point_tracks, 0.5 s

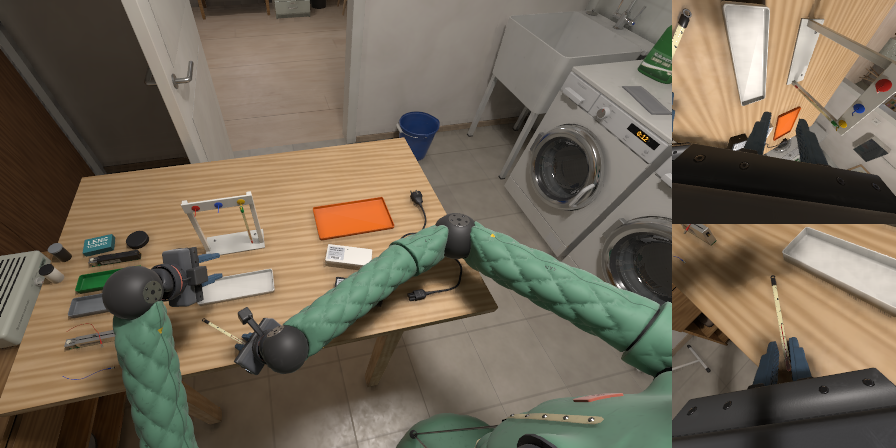R -223 287 798, -60 22 77, 46 -69 56, 16. L -278 97 754, 30 -9 95, -11 -99 -5, 36. Camera 1623, 2 -62 -78
0: (264.6, 345.0, 0.706)
1: (238.0, 348.4, 0.788)
2: (247.3, 335.1, 0.809)
10: (173.1, 278.4, 0.640)
11: (211.8, 253.4, 0.752)
12: (215.1, 277.5, 0.755)

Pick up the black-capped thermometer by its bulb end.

0: (264.8, 345.0, 0.708)
1: (238.9, 347.5, 0.791)
2: (246.8, 336.1, 0.809)
10: (173.1, 278.3, 0.640)
11: (211.8, 253.4, 0.752)
12: (215.1, 277.5, 0.755)
